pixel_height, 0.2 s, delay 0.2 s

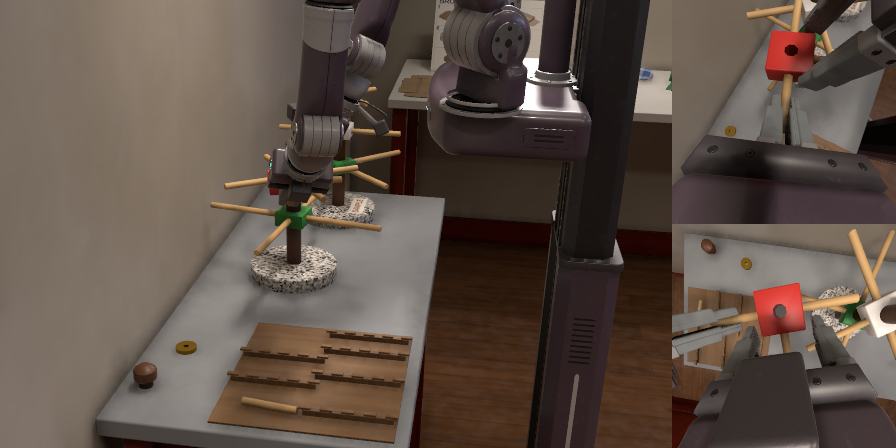R -53 488 1433, -45 89 -5, -15 -2 99, 72. L -71 504 1355, -22 69 69, 98 16 15, 11. Base. Camera 763, 0 38 93, 100 -1 0

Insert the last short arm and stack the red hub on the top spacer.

R299180258499500504500 L289195259500500500489 B500500500
